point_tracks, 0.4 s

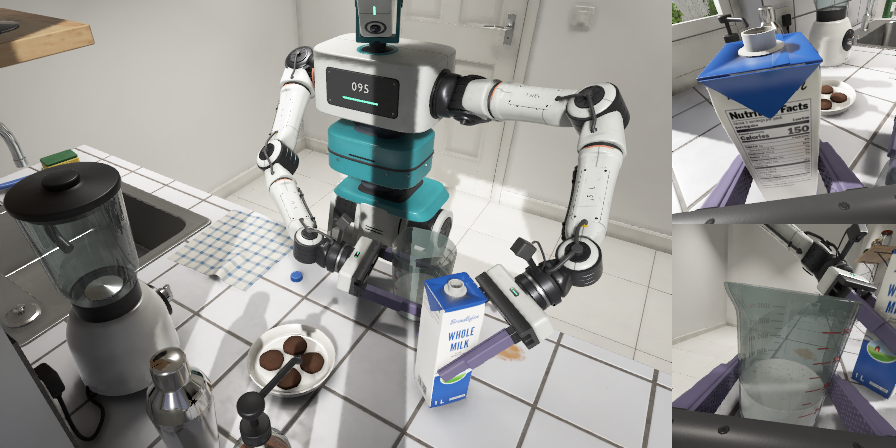R 178 130 941, 91 33 -23, -39 54 -75, 108. L 157 203 751, -82 56 10, -27 -54 80, 66. Camera 693, -2 -82 -57
0: (368.7, 267.7, 0.969)
1: (432.9, 269.4, 0.989)
2: (417.1, 311.1, 0.893)
10: (500.3, 310.5, 0.739)
11: (423.5, 332.3, 0.785)
12: (447.8, 373.9, 0.717)

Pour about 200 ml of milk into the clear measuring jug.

0: (368.8, 267.2, 0.969)
1: (432.7, 269.7, 0.987)
2: (417.7, 309.3, 0.895)
10: (500.6, 309.5, 0.738)
11: (424.4, 332.6, 0.783)
12: (447.2, 371.5, 0.718)
